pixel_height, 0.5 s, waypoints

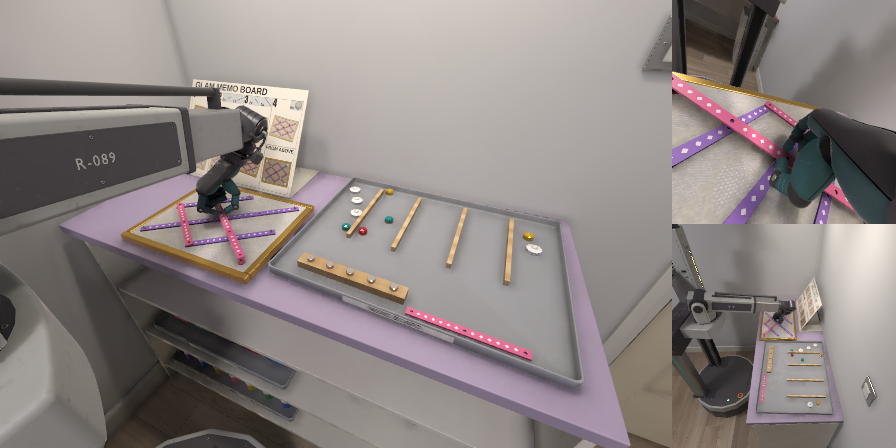R -287 425 631, 4 100 -8, -87 0 -49, 0, tips 18 35 105, 19 59 104, 7 33 75, -8 30 68, -17 31 61. Base. Camera 458, -1 58 81, 100 1 0

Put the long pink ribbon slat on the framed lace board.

R222216027t499501498i501497498m500500501r500500498l500500501 B500500500
